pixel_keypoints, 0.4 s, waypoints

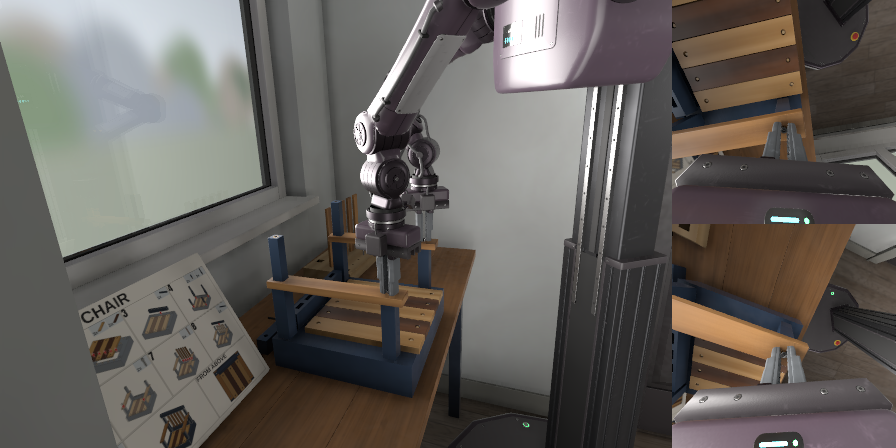R 222 30 994, 7 96 28, 100 -7 1, 9. L 99 117 734, 7 96 28, 76 13 -64, 8. Base. Camera 546, -7 -96 -29

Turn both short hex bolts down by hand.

R586447499584515507590518492 L549501500556594503547591497 B500500500
